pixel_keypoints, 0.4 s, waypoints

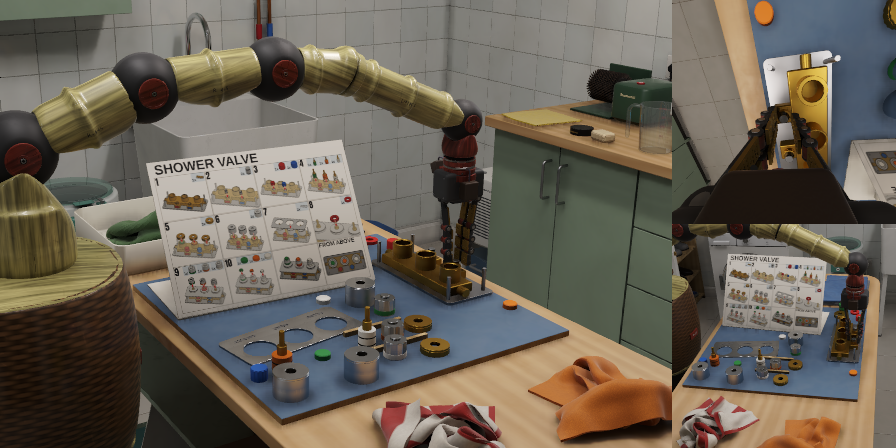R 242 62 1940, 0 95 32, -89 15 -44, 22. Base. Camera 755, 1 -95 -32

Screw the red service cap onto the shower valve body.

R615432503623511509602521497 B501500500
